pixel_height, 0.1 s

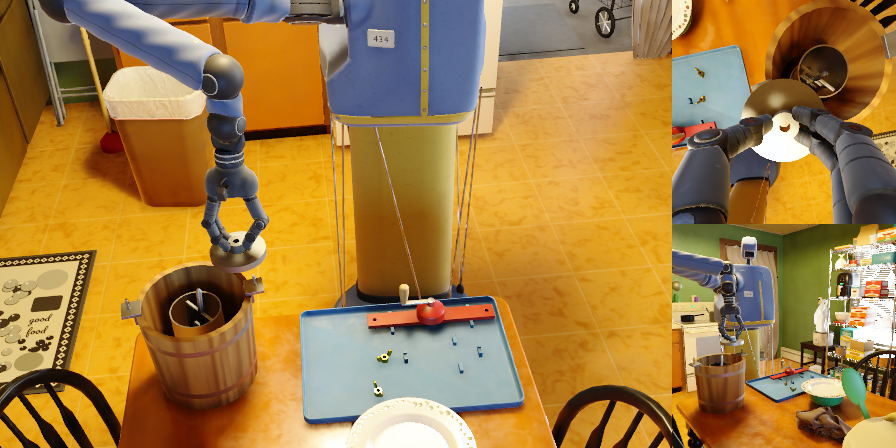R -272 1108 1329, -3 98 -21, -98 1 20, 23, tips 0 -24 176, 15 19 177, -15 23 178. Base. Camera 1436, -3 63 78, 100 5 0

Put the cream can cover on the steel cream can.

R219240325500500501485t500524489i500481492m500479492 B500500500
